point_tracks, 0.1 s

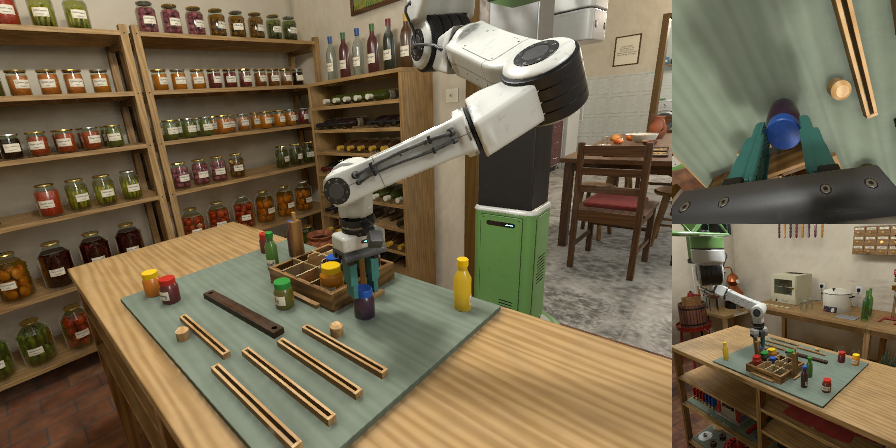R 54 129 763, 9 95 29, -88 21 -42, 36. Base. Camera 430, -9 -95 -29
0: (357.1, 230.8, 0.729)
1: (373.3, 282.9, 0.775)
2: (349.8, 290.8, 0.751)
base: (0.000, 0.000, 0.000)

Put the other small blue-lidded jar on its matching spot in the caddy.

0: (354.6, 215.6, 0.722)
1: (363.5, 271.5, 0.761)
2: (354.9, 274.2, 0.752)
